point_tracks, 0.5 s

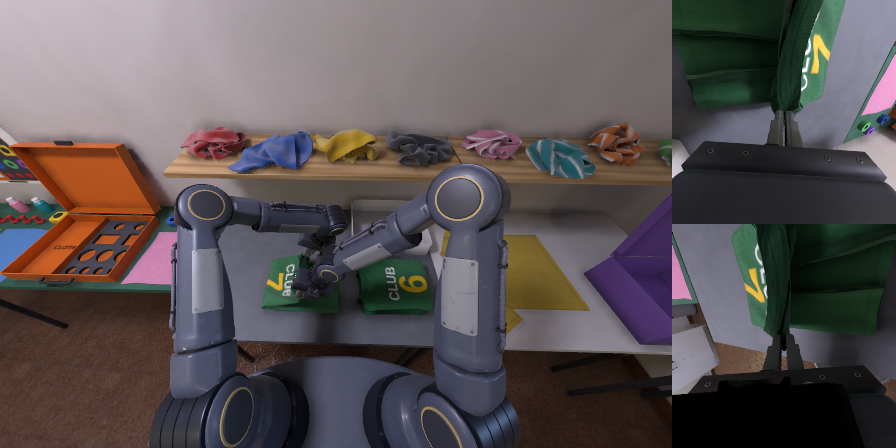R -107 215 690, -46 54 70, 89 33 32, 7. L -101 102 792, -42 50 76, -90 -32 -29, 2. Base. Head 0 48. Camera 771, 0 -67 -74
0: (315.9, 278.3, 0.605)
1: (296.2, 291.7, 0.685)
2: (304.4, 293.7, 0.694)
10: (319.0, 236.3, 0.701)
11: (303.5, 250.9, 0.789)
12: (309.5, 252.7, 0.795)
base: (0.000, 0.000, 0.000)
head: (0.002, 0.837)

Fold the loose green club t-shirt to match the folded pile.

0: (337.2, 285.6, 0.639)
1: (311.6, 297.0, 0.710)
2: (319.0, 299.4, 0.721)
10: (338.0, 243.9, 0.735)
11: (316.9, 256.6, 0.813)
12: (322.8, 258.9, 0.822)
head: (0.005, 0.836)
